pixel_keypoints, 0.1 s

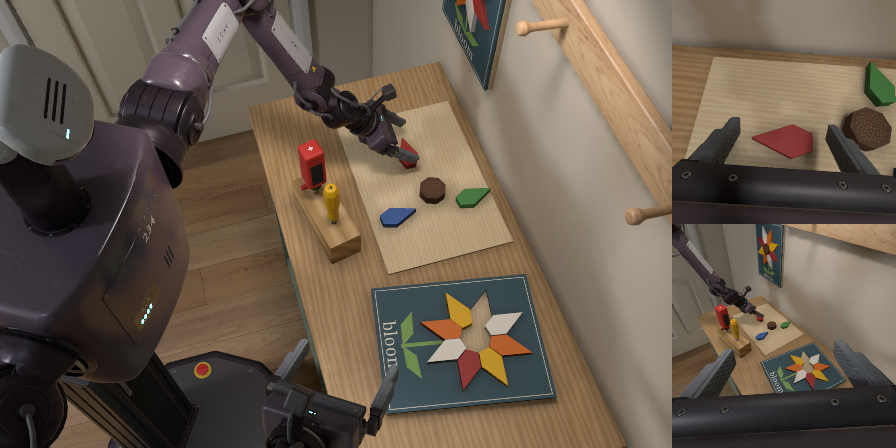R 12 175 891, 39 -53 76, 92 21 -33, 110. L 158 -189 1601, 72 21 66, 23 83 -51, 95. Base. Camera 1340, -4 -52 -86

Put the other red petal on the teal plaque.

R469813500 L532352504576406504562347503 B500500500
